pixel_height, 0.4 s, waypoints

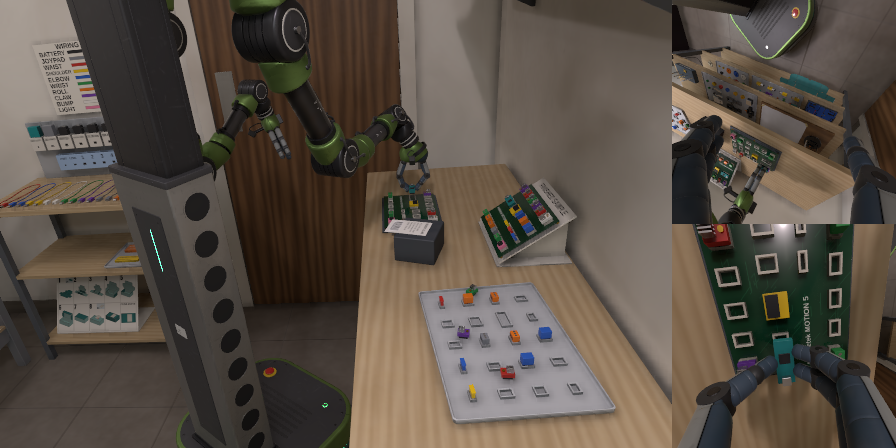R 194 613 1477, -6 100 0, -99 -6 11, 15, tips 0 -15 145, 12 17 146, -12 17 146. L -220 492 1571, 36 88 -31, -6 36 93, 126, tips 0 75 145, 12 -74 147, -12 -74 147. Base. Camera 679, -4 44 90, 99 10 0

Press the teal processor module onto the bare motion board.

R411188053501498500486t500512496i500490496m500490496 L285153187 B500500500
